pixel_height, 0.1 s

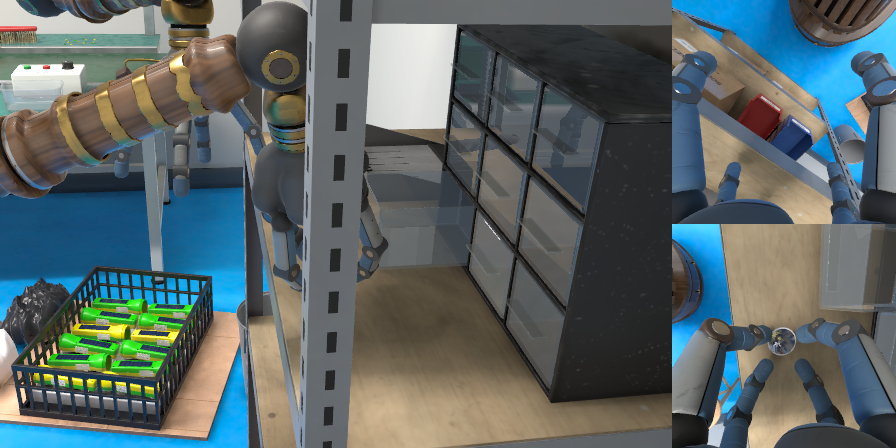R 9 422 775, 20 94 28, 82 0 -58, 48, tips 0 -34 179, 34 0 179, 0 34 179, -34 0 179. L -202 432 1071, 2 99 -16, -100 2 -2, 195, tips 0 110 179, 110 0 179, 0 -110 179, -110 0 179. Camera 479, 2 44 90, 100 -4 0

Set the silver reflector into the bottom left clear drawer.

R330259055499500501501t500500500i500500499m500500499r500500499 L193167047500500500500
